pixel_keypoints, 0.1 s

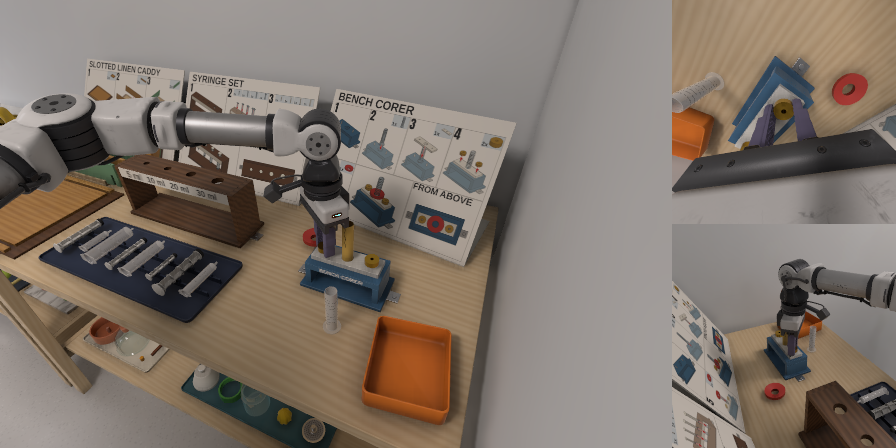R -20 41 688, 2 80 60, -43 -54 72, 25. Base. Camera 529, -1 -80 -60

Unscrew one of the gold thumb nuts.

R486451499495535511482525489
